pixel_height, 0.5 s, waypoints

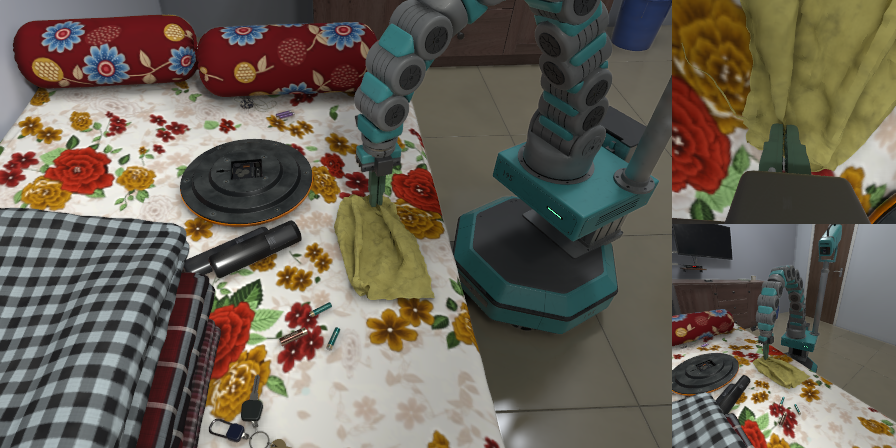R 79 747 830, 0 100 0, -96 0 -28, 2. Camera 771, -1 70 71, 100 1 0

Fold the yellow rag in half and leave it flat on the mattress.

R371192042495499523498
